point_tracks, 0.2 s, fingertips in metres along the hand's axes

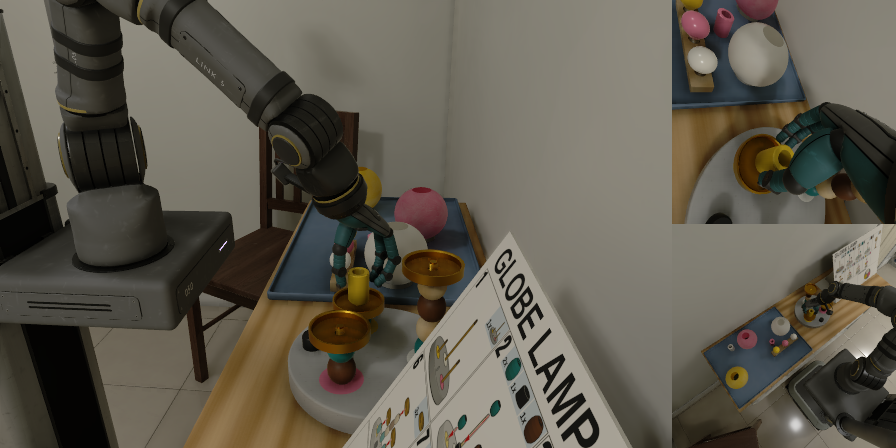R 31 70 650, -12 94 30, 87 -4 48, 39, tips 12 13 104, 17 64 106, 3 64 105. Base. Camera 410, -3 -93 -38
0: (372.0, 188.2, 0.614)
1: (339.1, 278.4, 0.636)
2: (377.2, 274.2, 0.664)
3 thumb: (0.012, 0.013, 0.104)
4 index: (0.017, 0.064, 0.106)
5 middle: (0.003, 0.064, 0.105)
base: (0.000, 0.000, 0.000)

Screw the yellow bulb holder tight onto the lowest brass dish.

0: (372.8, 187.5, 0.637)
1: (346.7, 280.5, 0.623)
2: (368.6, 275.6, 0.675)
3 thumb: (0.013, 0.013, 0.104)
4 index: (0.017, 0.065, 0.106)
5 middle: (0.003, 0.065, 0.105)
